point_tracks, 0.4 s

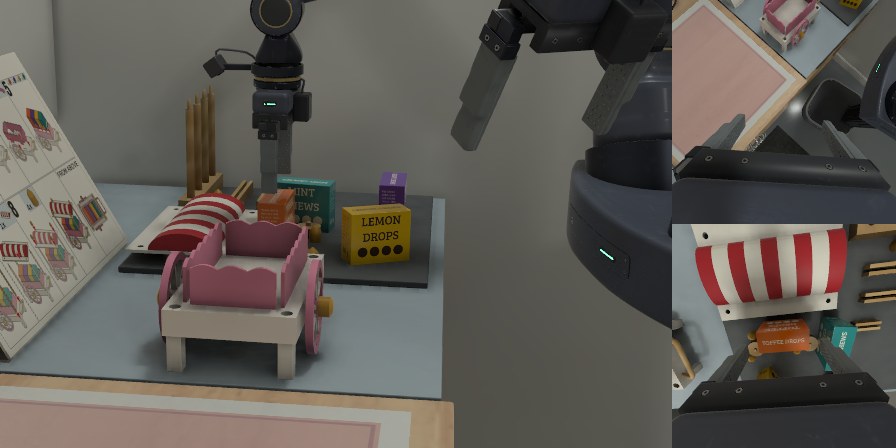R -81 -68 1447, -2 96 28, 12 -27 95, 102. L 138 -71 727, -26 74 62, 85 -13 52, 110. Base. Camera 444, 2 -96 -28
0: (276.3, 86.0, 1.413)
1: (267.6, 184.2, 1.388)
2: (283.3, 163.6, 1.505)
10: (611.1, -35.6, 0.653)
11: (604.3, 112.5, 0.761)
12: (462.3, 127.7, 0.694)
base: (0.000, 0.000, 0.000)

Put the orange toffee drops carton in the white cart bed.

0: (276.0, 113.8, 1.422)
1: (267.5, 211.9, 1.398)
2: (283.0, 189.2, 1.514)
10: (610.5, -35.6, 0.653)
11: (603.9, 112.5, 0.761)
12: (461.9, 127.8, 0.694)
